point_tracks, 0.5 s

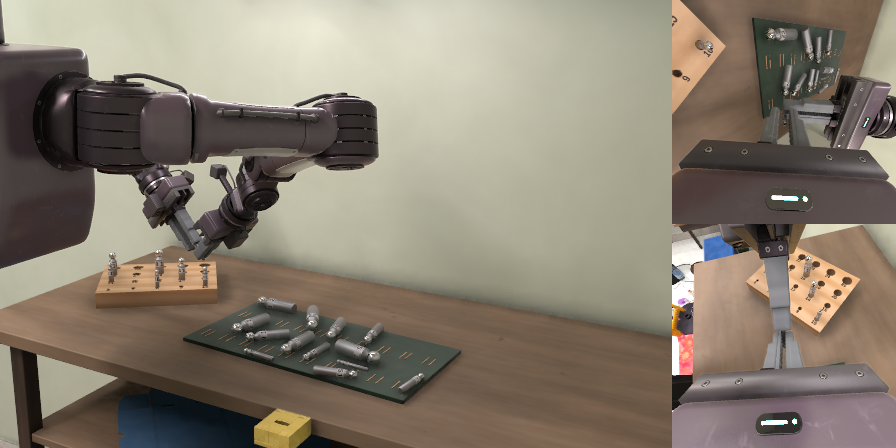R -257 53 1534, -57 56 60, 62 -19 76, 4. L -280 34 1547, 55 80 -23, 57 -56 -60, 13. Base. Camera 586, 2 -97 -25
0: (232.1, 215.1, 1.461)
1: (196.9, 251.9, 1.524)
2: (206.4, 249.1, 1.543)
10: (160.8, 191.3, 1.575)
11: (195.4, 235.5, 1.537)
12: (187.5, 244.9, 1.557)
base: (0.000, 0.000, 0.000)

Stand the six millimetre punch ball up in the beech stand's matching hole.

0: (232.2, 215.4, 1.462)
1: (194.9, 252.9, 1.521)
2: (208.6, 248.8, 1.548)
10: (161.0, 191.1, 1.576)
11: (194.0, 237.1, 1.542)
12: (189.2, 242.8, 1.554)
